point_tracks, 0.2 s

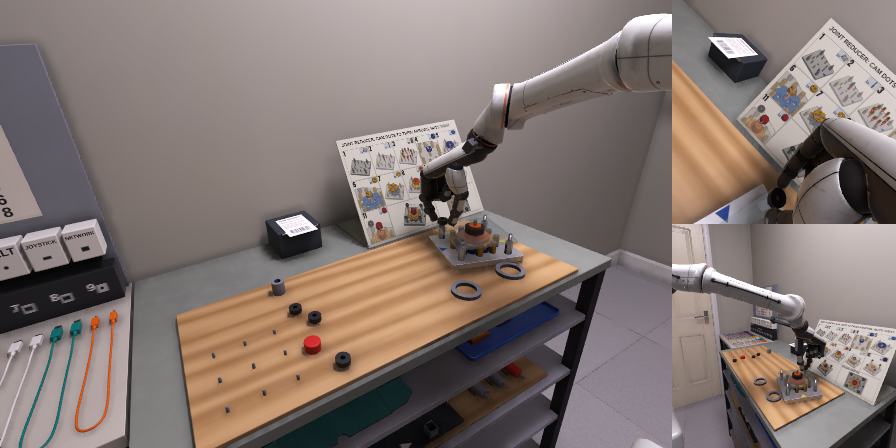R 267 -19 876, 11 91 39, -65 -23 73, 15, tips 21 41 177, 23 92 178, 9 63 98, -14 59 88, -31 58 79. Base. Camera 1257, -8 -91 -42
0: (442.2, 168.4, 0.829)
1: (448.0, 216.8, 0.863)
2: (435.8, 213.7, 0.889)
3: (0.021, 0.041, 0.177)
4: (0.023, 0.092, 0.178)
5: (0.009, 0.063, 0.098)
6: (-0.014, 0.059, 0.088)
7: (-0.031, 0.058, 0.079)
base: (0.000, 0.000, 0.000)

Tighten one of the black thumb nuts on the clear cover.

0: (442.2, 168.4, 0.830)
1: (446.9, 216.5, 0.866)
2: (436.9, 214.0, 0.887)
3: (0.004, 0.047, 0.177)
4: (0.039, 0.086, 0.178)
6: (-0.014, 0.059, 0.087)
7: (-0.030, 0.058, 0.078)
